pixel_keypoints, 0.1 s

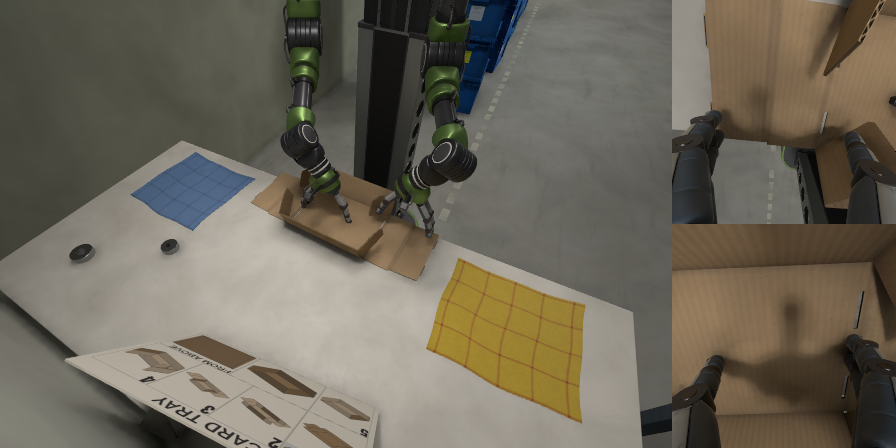R -29 -41 933, 1 66 75, -88 -35 32, 126, tips 0 -75 145, 12 74 146, -12 74 147. L 189 -10 853, -1 68 73, -87 -37 33, 126, tips 0 76 145, 12 -74 147, -12 -74 147. Base. Camera 693, -2 -66 -76

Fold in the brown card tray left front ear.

R488435509509492510470469506t500504502i500498501m500491503 L586446492553485487600512491t500500500i500500500m500501500 B500500500
